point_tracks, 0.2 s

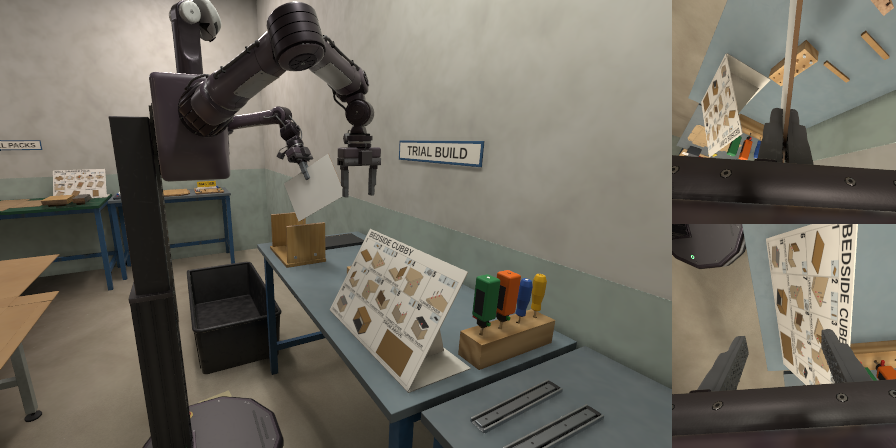R 63 -89 950, 0 97 24, 91 -10 40, 70. L -114 -194 1398, 37 92 -15, 55 -9 83, 2. Base. Camera 556, 0 -97 -24
0: (358.4, 146.6, 0.921)
1: (343.0, 191.9, 0.932)
2: (371.7, 189.9, 0.968)
10: (296.5, 149.6, 1.417)
11: (308.7, 175.6, 1.408)
12: (305.3, 175.5, 1.389)
base: (0.000, 0.000, 0.000)

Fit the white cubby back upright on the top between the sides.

10: (295.9, 148.6, 1.440)
11: (307.2, 175.0, 1.442)
12: (304.0, 175.3, 1.427)
